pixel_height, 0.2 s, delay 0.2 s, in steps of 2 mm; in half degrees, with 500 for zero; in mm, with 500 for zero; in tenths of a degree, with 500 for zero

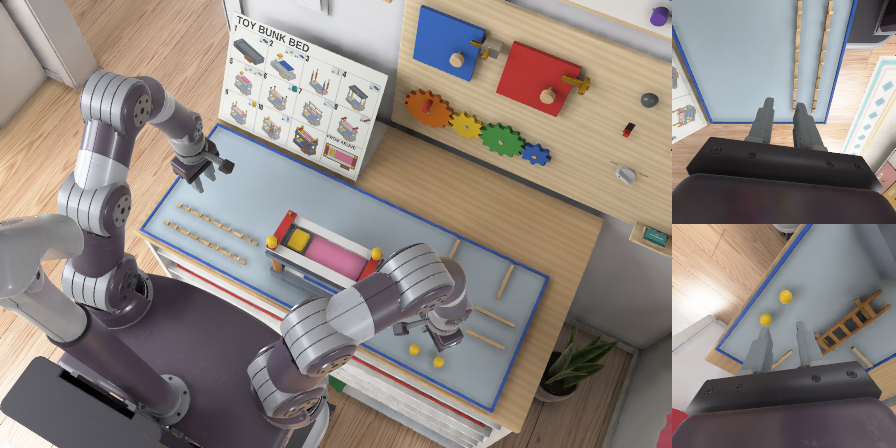R 198 1376 388, -2 100 0, -41 -1 91, 36. L -313 1319 740, 0 100 0, -62 0 -78, 30. Base. Camera 2188, -1 90 43, 100 1 0

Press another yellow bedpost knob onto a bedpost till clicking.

R440357379500514498500 L203180435500500500500 B500500500
